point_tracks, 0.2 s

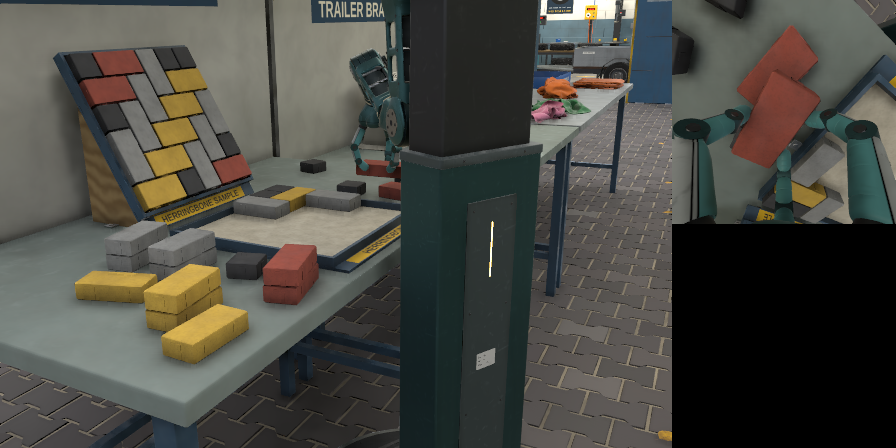R 105 -141 1562, 3 96 29, -43 27 -86, 66, tips 0 -51 152, 32 18 151, -31 18 151. Base. Camera 414, -2 -96 -29
0: (378.8, 113.0, 1.527)
1: (385.9, 160.2, 1.598)
2: (372.4, 167.2, 1.525)
3: (0.000, -0.051, 0.152)
4: (0.032, 0.018, 0.151)
5: (-0.031, 0.018, 0.151)
base: (0.000, 0.000, 0.000)

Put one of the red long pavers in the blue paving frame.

0: (362.5, 113.2, 1.519)
1: (366.3, 161.2, 1.586)
2: (359.5, 167.2, 1.521)
3: (0.000, -0.018, 0.144)
4: (0.015, -0.002, 0.142)
5: (-0.015, -0.002, 0.142)
